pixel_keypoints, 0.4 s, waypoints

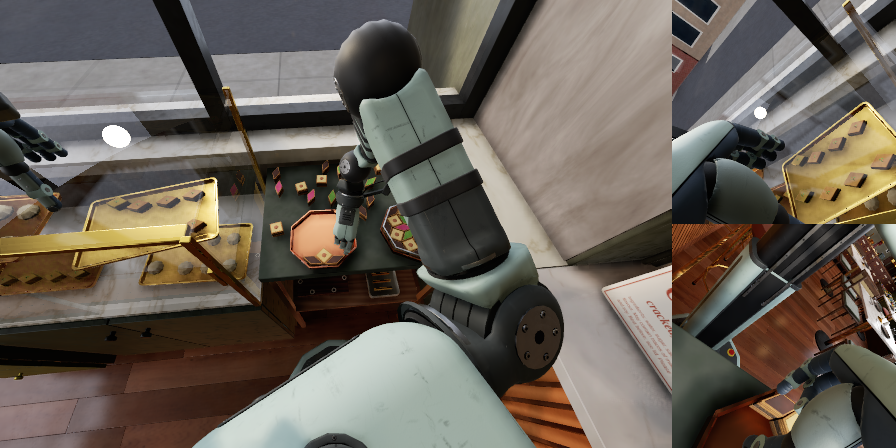R 31 47 633, -2 51 86, -20 84 -50, 28, tips 13 12 104, 13 67 106, 5 36 62, -9 34 55. L -352 -61 299, 0 53 85, 50 74 -46, 81, tips 13 10 103, 18 -89 104, 3 -89 105, -11 -90 102. Base. Head -30 58. Camera 616, 0 -53 -85

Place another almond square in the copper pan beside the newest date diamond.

R548441590545473573535491578t500499500i500500500m500500500r500500500 L108272504218467502220389502 B500500500
